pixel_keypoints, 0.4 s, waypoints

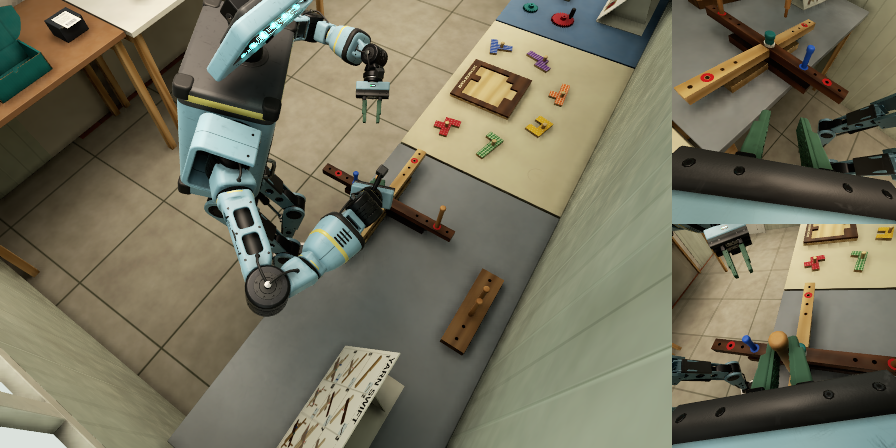R 122 -117 1255, 26 -40 88, 96 22 -18, 13. L 119 -354 1475, -5 100 6, -100 -5 7, 34. Base. Camera 1240, -4 -50 -86

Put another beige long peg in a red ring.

R505434539497416535504415541 L536289500526342500542343500 B500500500
